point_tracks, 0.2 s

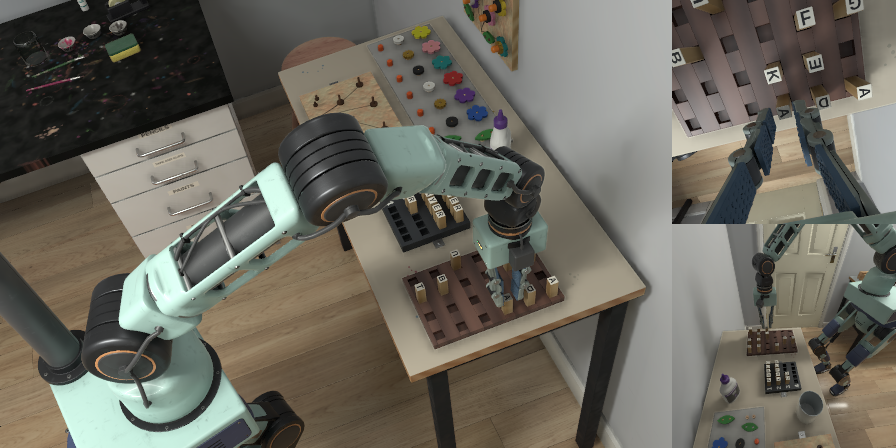R 284 111 1223, 16 63 76, 94 -33 7, 22. Base. Camera 1126, -17 -62 -76
0: (508.0, 246.3, 1.131)
1: (494.7, 294.1, 1.222)
2: (518.3, 285.5, 1.225)
base: (0.000, 0.000, 0.000)

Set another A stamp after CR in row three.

0: (507.9, 251.7, 1.143)
1: (494.9, 298.8, 1.232)
2: (518.4, 290.4, 1.235)
